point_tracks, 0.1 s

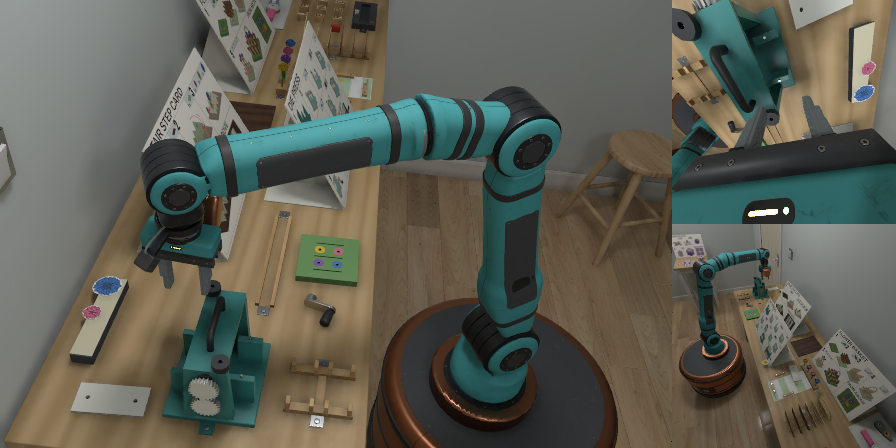R -241 96 1050, -8 72 69, -98 -17 7, 50. Camera 1783, 9 -74 -66
0: (179.6, 229.2, 0.967)
1: (207.2, 285.8, 1.048)
2: (165.3, 278.2, 1.053)

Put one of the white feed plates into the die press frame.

0: (169.4, 235.1, 0.956)
1: (199.7, 287.7, 1.044)
2: (152.7, 286.4, 1.037)
